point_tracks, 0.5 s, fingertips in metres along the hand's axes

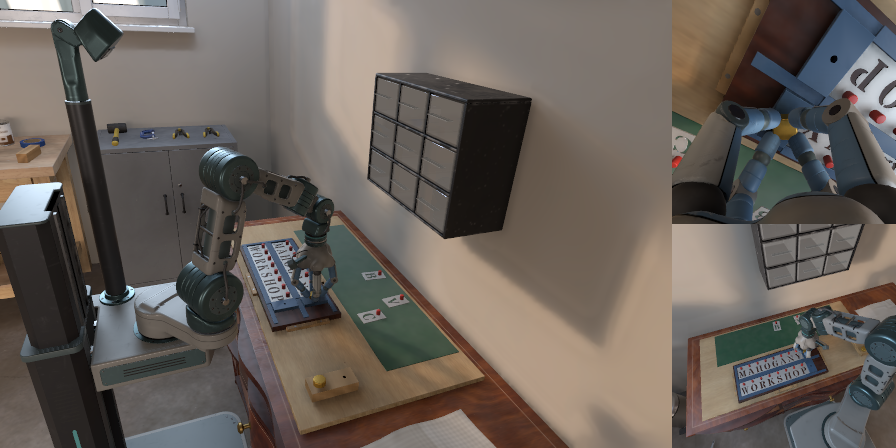R -61 193 1249, -4 90 43, -16 -43 89, 20, tips 0 -18 158, 20 0 157, 0 21 158, -19 0 157. Base. Camera 775, 4 -90 -43
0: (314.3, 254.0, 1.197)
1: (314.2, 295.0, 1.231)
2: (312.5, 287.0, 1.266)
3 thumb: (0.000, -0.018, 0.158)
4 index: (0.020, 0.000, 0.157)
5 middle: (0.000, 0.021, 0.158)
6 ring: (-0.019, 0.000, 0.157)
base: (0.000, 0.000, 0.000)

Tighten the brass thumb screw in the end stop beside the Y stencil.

0: (314.8, 253.5, 1.198)
1: (309.9, 291.7, 1.243)
2: (317.3, 289.1, 1.257)
3 thumb: (0.000, -0.002, 0.149)
4 index: (0.000, 0.001, 0.146)
5 middle: (-0.001, -0.004, 0.144)
6 ring: (0.002, 0.001, 0.145)
